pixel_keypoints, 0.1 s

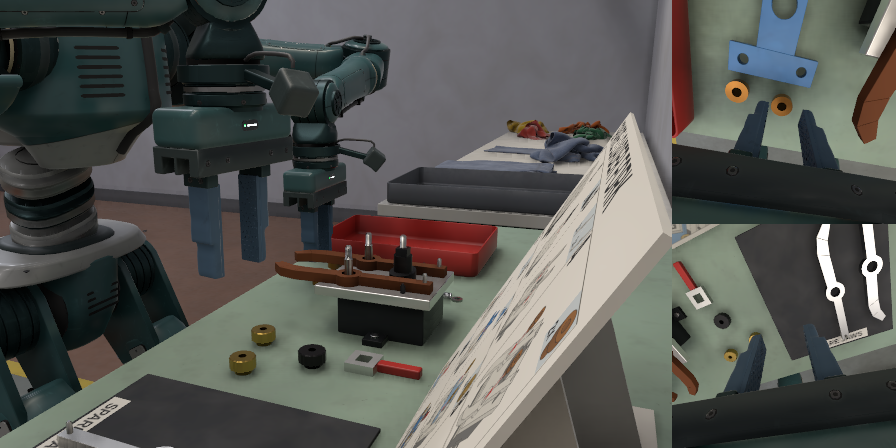R -85 25 501, 1 97 24, -54 20 -81, 41. L -26 37 877, 2 97 23, -42 22 -88, 33. Base. Camera 294, -2 -97 -24

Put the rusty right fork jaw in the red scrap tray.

R390324500 L482358467475492468492481469 B500500500
